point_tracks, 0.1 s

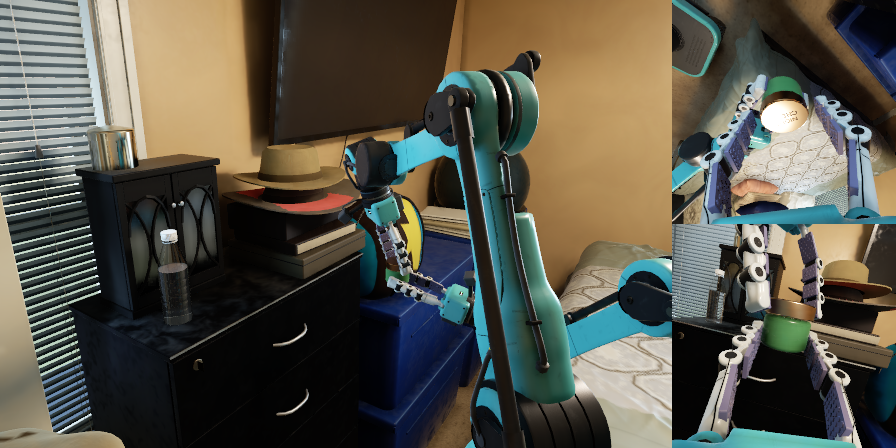R 148 126 1054, -88 -36 32, 42 -27 87, 50. L 139 83 1043, 32 87 37, -27 -29 92, 74. Camera 498, 0 -96 -29
0: (449.4, 299.5, 1.016)
1: (394.7, 283.7, 1.024)
2: (403.9, 272.4, 1.084)
10: (381.6, 213.1, 0.999)
11: (388.4, 252.5, 1.087)
12: (404.8, 267.5, 1.000)

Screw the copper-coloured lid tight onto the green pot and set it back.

0: (449.4, 299.4, 1.016)
1: (395.6, 282.4, 1.029)
2: (403.1, 273.3, 1.079)
10: (373.8, 221.8, 0.981)
11: (383.5, 253.8, 1.081)
12: (409.2, 267.2, 1.004)
